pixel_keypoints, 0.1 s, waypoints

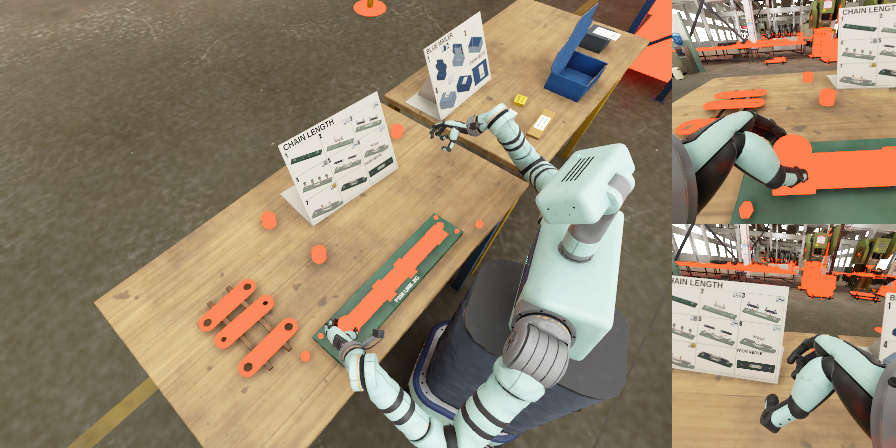R 330 -264 1258, -58 68 45, -46 -72 52, 32, tips 13 8 92, 13 70 92, 5 36 62. L 24 279 1037, 26 -4 96, 92 31 -24, 39, tips 14 -12 105, 18 -64 105, 4 -63 105. Base. Camera 1916, 0 -59 -81

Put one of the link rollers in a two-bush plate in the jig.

R625336500604388498593371502t500499500i500500500m500500499 L497673503515656505500647501t504462487i499525493m500514495 B500500501
